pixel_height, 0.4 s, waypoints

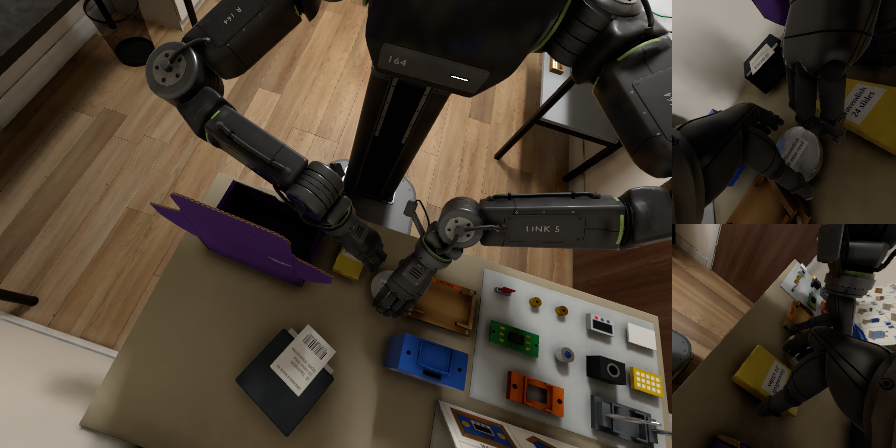R 106 607 209, 0 100 0, 91 0 -41, 77, tips 13 -6 104, 18 84 105, 3 84 105, -11 85 102, -24 84 88. L 176 619 134, 0 100 0, 63 0 77, 81, tips 13 10 103, 18 -89 104, 3 -90 105, -11 -90 102, -24 -88 86. Base. Camera 653, 9 92 39, 99 -10 0

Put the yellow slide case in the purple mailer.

R354250022500500500499t500500500i500500500m500500500l500500500 L388288010499499501500
